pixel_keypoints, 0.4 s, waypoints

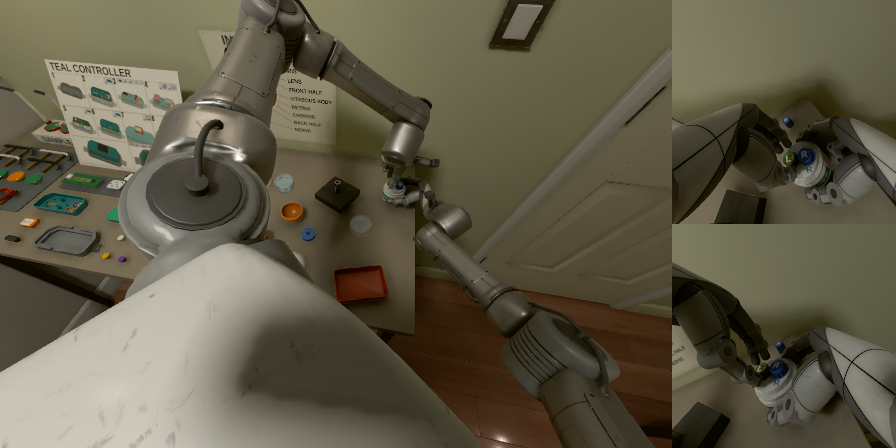R 198 -111 814, -75 -10 65, 52 -69 50, 65, tips 11 6 134, 26 87 135, 7 89 136, -11 47 60. L 180 -141 779, 0 58 81, -14 80 -58, 28, tips 15 -29 134, 25 -74 135, 7 -73 135, -11 -44 71. Base. Head 50 54. Camera 625, 0 -58 -81

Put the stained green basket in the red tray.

R594450501554459505562439496t501516500i499491499m499491498r500500500 L563388507555440510555428502t500496500i500507500m500506500r500501501 B500500500
